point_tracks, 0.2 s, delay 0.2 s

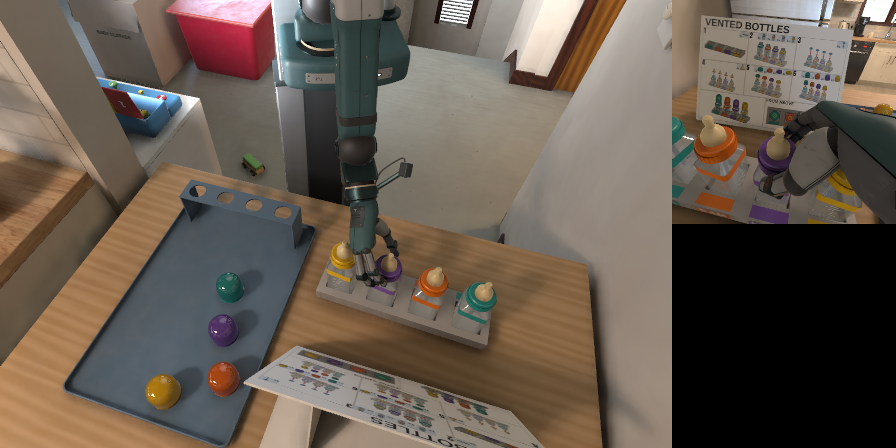R 99 82 795, 50 71 49, -47 70 -54, 58, tips 14 10 125, 22 83 126, 4 83 125. Base. Camera 812, 2 -60 -80
0: (356.4, 220.8, 0.736)
1: (393.9, 250.2, 0.816)
2: (377.7, 280.6, 0.773)
3: (0.014, 0.010, 0.125)
4: (0.022, 0.083, 0.126)
5: (0.004, 0.083, 0.125)
base: (0.000, 0.000, 0.000)

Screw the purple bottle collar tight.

0: (384.9, 228.2, 0.698)
1: (386.5, 248.3, 0.816)
2: (389.5, 283.1, 0.767)
4: (0.021, 0.083, 0.126)
